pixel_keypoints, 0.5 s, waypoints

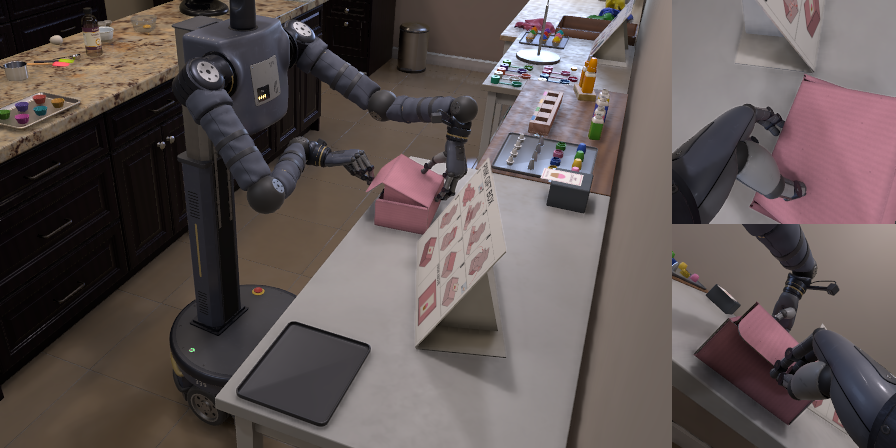R 97 -125 1927, 63 77 10, 72 -52 -46, 0, tips 15 49 122, 25 49 125, 4 45 122, -10 44 55, -22 43 50. L 269 -114 1886, -53 55 64, -37 -83 41, 79, tips 15 -2 125, 22 -99 124, 6 -92 126, -10 -40 66, -21 -39 60. Base. Camera 964, 3 -86 -52

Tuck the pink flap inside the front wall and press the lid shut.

R522379488543433490549428490t502515493i496493497m502496498r500499501l501499501 L623401497589419497600455502t500494501i502508502m500504500r500500499l500499499 B500500500
